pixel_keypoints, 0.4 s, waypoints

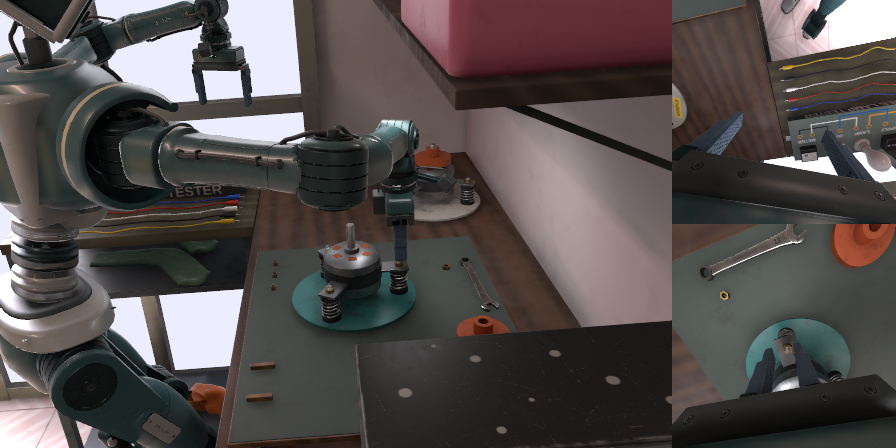R 116 45 1146, 7 90 44, -4 44 -90, 27. L -259 -289 1485, 7 90 44, -93 -10 35, 110. Base. Camera 1455, -6 -90 -44

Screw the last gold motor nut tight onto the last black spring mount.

R595452561589532555603546560 L381236500 B500500500
